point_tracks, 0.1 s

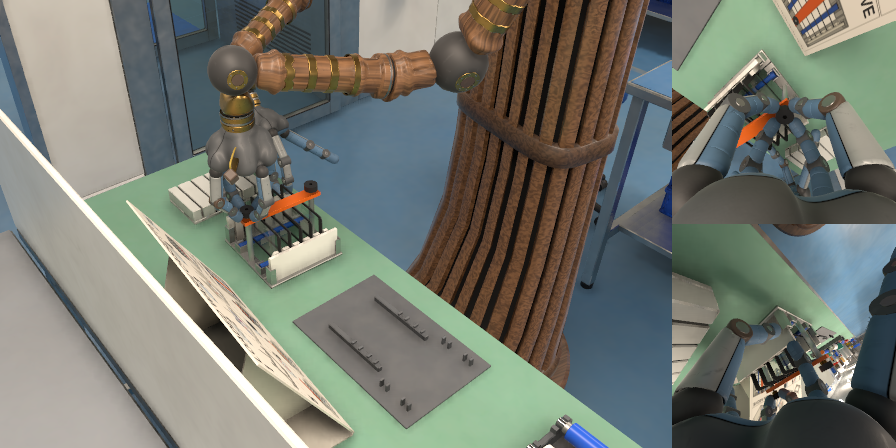R -115 -77 1503, 39 92 5, 45 -15 -88, 20, tips 0 -20 179, 146 0 157, 0 20 179, -146 0 157. L -168 -30 1329, 1 79 61, -73 42 -54, 26, tips 0 23 179, 22 0 178, -1 -22 178, -23 1 178. Base. Camera 928, 0 -79 -62
0: (259.2, 135.4, 1.497)
1: (277.9, 188.8, 1.521)
2: (285.1, 185.2, 1.485)
3: (0.000, -0.020, 0.179)
4: (0.146, 0.000, 0.157)
5: (0.000, 0.020, 0.179)
6: (-0.146, 0.000, 0.157)
10: (240.4, 153.3, 1.256)
11: (236.6, 212.4, 1.317)
12: (255.7, 202.5, 1.342)
13: (0.000, 0.023, 0.179)
14: (0.022, 0.000, 0.178)
15: (-0.001, -0.022, 0.178)
16: (-0.023, 0.001, 0.178)
base: (0.000, 0.000, 0.000)

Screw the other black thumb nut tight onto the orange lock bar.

0: (259.2, 136.3, 1.498)
1: (279.0, 189.2, 1.516)
2: (283.5, 187.0, 1.494)
4: (0.146, 0.000, 0.158)
5: (-0.003, 0.016, 0.178)
10: (240.5, 153.4, 1.256)
11: (236.2, 213.4, 1.314)
12: (255.4, 201.5, 1.344)
13: (0.000, 0.025, 0.178)
14: (0.025, 0.000, 0.177)
15: (-0.001, -0.024, 0.178)
16: (-0.026, 0.001, 0.178)
